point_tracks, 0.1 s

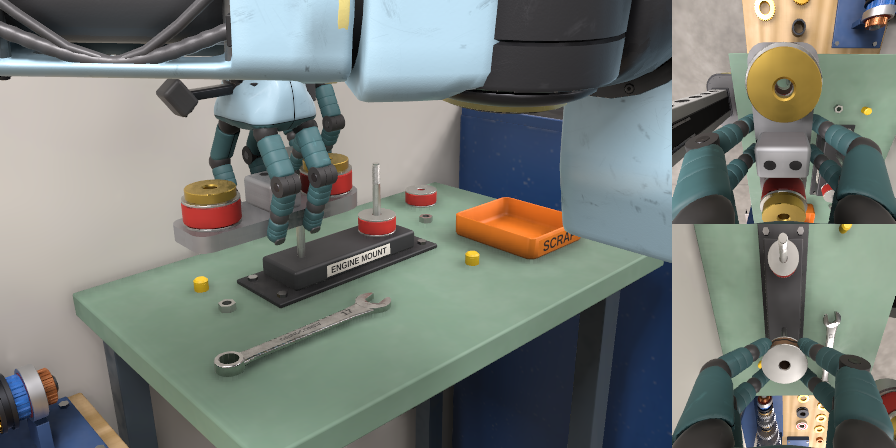R -44 -79 771, 4 94 35, 64 25 -73, 25, tips 19 -20 130, 19 21 131, -19 23 131, -19 -22 131. L -56 -10 607, 3 94 35, -63 -25 73, 46, tips 19 30 130, 19 -32 131, -19 -32 131, -19 31 130. Base. Camera 346, -4 -94 -35
0: (288.3, 41.4, 0.729)
1: (283.4, 148.7, 0.788)
2: (307.5, 155.7, 0.755)
3: (0.019, -0.020, 0.130)
4: (0.019, 0.021, 0.131)
5: (-0.019, 0.023, 0.131)
6: (-0.019, -0.022, 0.131)
10: (261.5, 72.9, 0.565)
11: (250.7, 202.8, 0.632)
12: (293.6, 220.9, 0.583)
13: (0.019, 0.030, 0.130)
14: (0.019, -0.032, 0.131)
15: (-0.019, -0.032, 0.131)
16: (-0.019, 0.031, 0.130)
base: (0.000, 0.000, 0.000)

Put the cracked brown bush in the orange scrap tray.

0: (306.9, 39.1, 0.736)
1: (304.5, 146.8, 0.789)
2: (321.1, 151.4, 0.767)
3: (0.018, -0.007, 0.127)
4: (0.019, 0.002, 0.124)
5: (-0.019, 0.002, 0.124)
6: (-0.019, -0.003, 0.125)
10: (261.5, 70.1, 0.564)
11: (255.1, 202.4, 0.625)
12: (288.4, 216.3, 0.587)
13: (0.019, -0.009, 0.111)
14: (0.019, 0.025, 0.092)
15: (-0.019, 0.025, 0.092)
16: (-0.019, -0.024, 0.093)
